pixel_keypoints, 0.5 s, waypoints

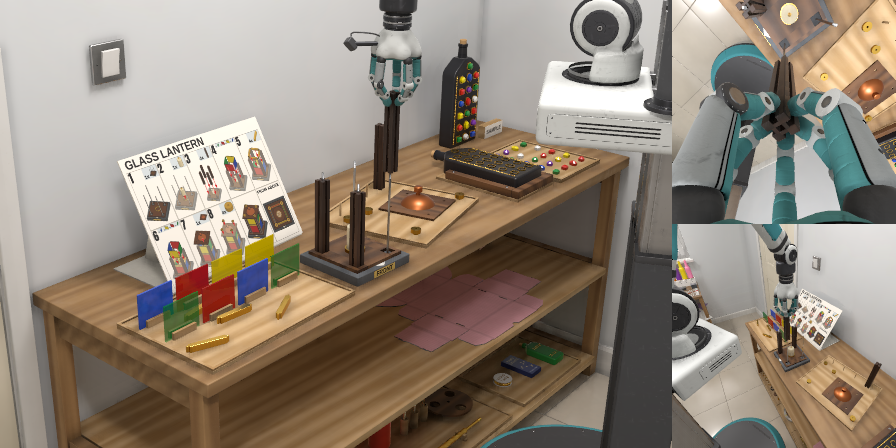R 123 -267 2169, -2 93 38, 68 -26 68, 16, tips 0 -20 146, 16 -4 145, 7 13 144, -7 13 144, -16 -4 144. Base. Camera 988, 1 -92 -39

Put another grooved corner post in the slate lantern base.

R559256507550340506562335508t499536471i460504464m500469481r502469479l539504466
